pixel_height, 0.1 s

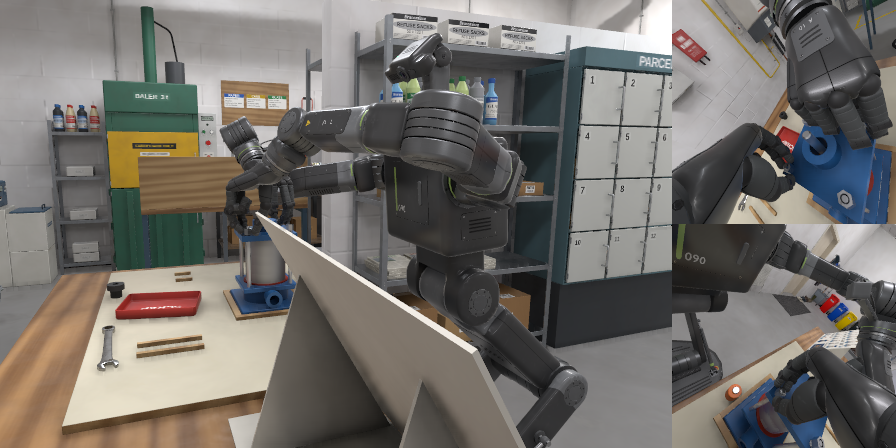R -125 158 1041, 8 99 -8, 71 -11 -70, 11, tips 15 34 125, 24 60 126, 7 60 125, -10 40 64, -21 38 58. L -171 158 926, -9 100 3, 94 10 -33, 13, tips 13 -32 125, 24 -60 126, 6 -60 126, -9 -40 65, -22 -39 59. Base. Camera 343, 0 16 99, 100 -1 0

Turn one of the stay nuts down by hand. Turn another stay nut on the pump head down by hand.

R278218185500458500489t500502500i500493499m500497500r500500502l500501502 L247226186500457501487t502498500i500504500m500504500r500500501l500500500 B500500500
